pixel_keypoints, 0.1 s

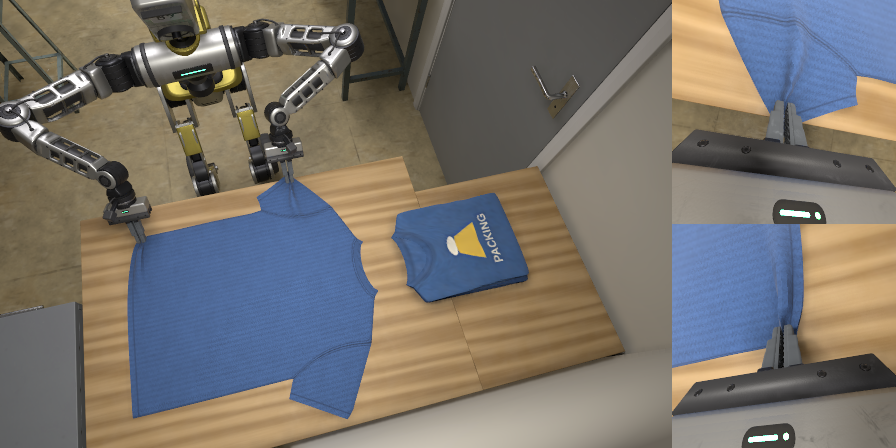R -574 42 1267, 11 82 55, -97 20 -11, 3. L -147 -143 1354, 11 82 56, -97 21 -12, 4. Base. Camera 1223, 3 -38 -93

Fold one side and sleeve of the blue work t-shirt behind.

R290469495310518498299522497 L446377494450431496455430495 B500500500
